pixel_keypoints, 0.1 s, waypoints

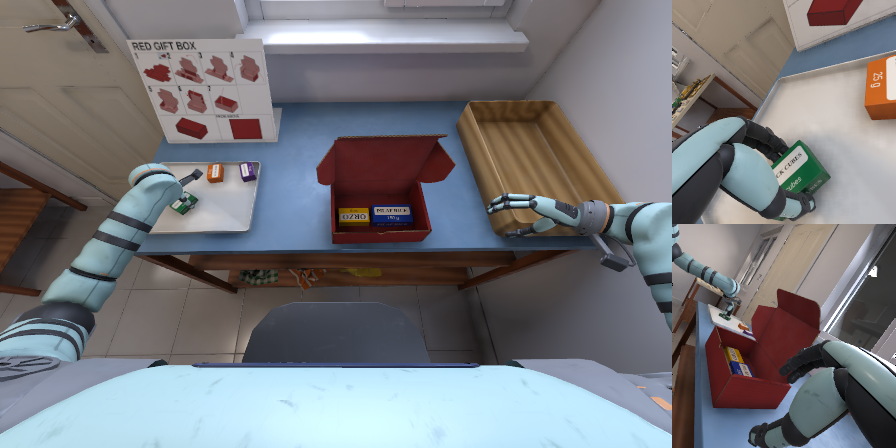R 362 -4 489, -54 32 78, -67 -73 -16, 59, tips 13 3 104, 18 75 105, 4 76 105. L -451 -67 662, 3 39 92, 86 46 -22, 42, tips 13 -10 105, 18 -65 106, 3 -65 106. Base. Head 0 56. Camera 1341, 0 -44 -90

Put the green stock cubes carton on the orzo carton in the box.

R739463500672513499655478501t500501501i500499500m500499500 L315430499353470502342460496t500486498i500505499m500505499 B500500500 E502499
